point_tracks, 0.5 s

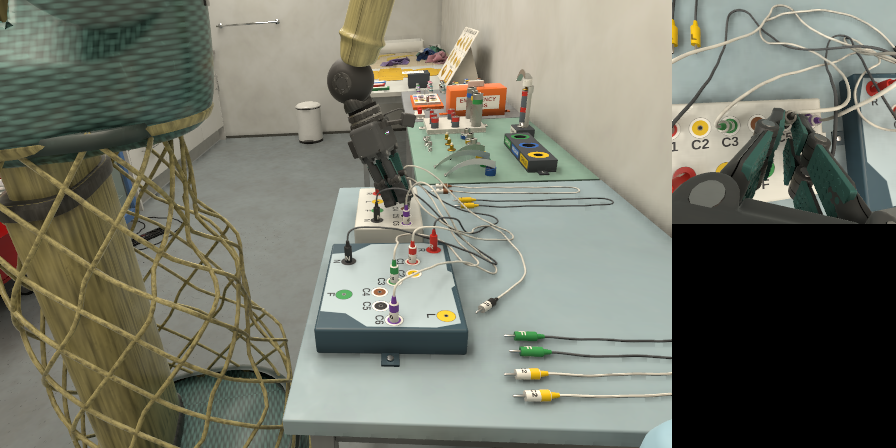R 118 -58 884, 40 89 22, -42 39 -82, 11. Base. Camera 424, -7 -90 -43
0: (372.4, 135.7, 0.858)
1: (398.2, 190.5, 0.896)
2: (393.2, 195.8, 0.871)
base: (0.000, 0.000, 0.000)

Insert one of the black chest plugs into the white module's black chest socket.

0: (371.8, 141.9, 0.864)
1: (396.2, 197.2, 0.898)
2: (392.9, 200.7, 0.882)
